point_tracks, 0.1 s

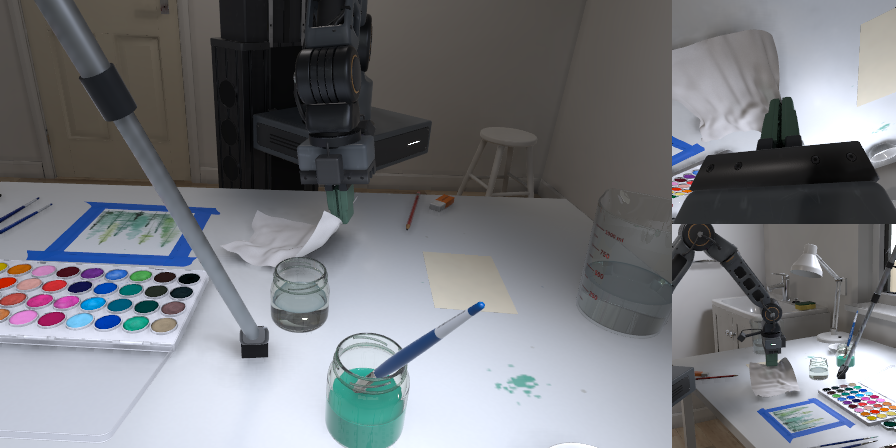R 9 -18 701, 9 91 40, 96 2 -28, 2. Camera 358, 5 -90 -43
0: (333.3, 127.6, 0.653)
1: (334.1, 210.4, 0.704)
2: (348.7, 210.7, 0.698)

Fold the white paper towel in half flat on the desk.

0: (324.2, 121.8, 0.654)
1: (327.9, 205.4, 0.703)
2: (343.4, 205.0, 0.696)
